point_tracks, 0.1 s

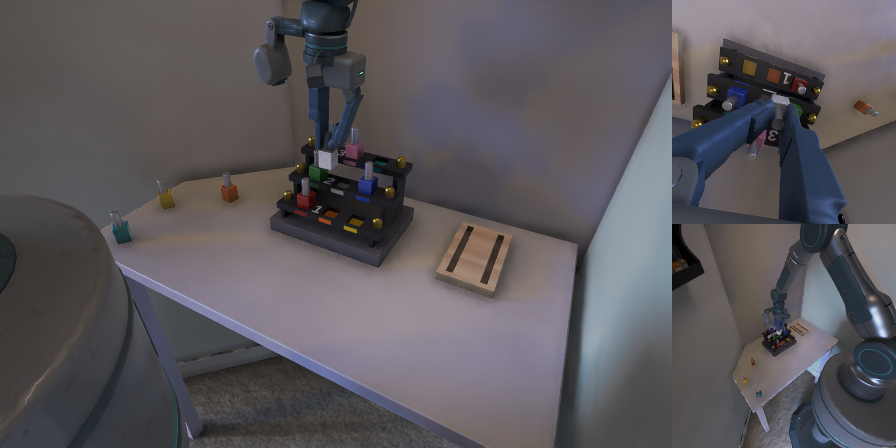R -20 -145 689, -3 79 61, -88 -31 36, 14. Camera 475, -1 -81 -59
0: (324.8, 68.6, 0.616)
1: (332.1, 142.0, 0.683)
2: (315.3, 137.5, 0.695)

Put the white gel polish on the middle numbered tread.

0: (341.1, 81.0, 0.635)
1: (345.5, 150.9, 0.703)
2: (331.4, 146.9, 0.713)
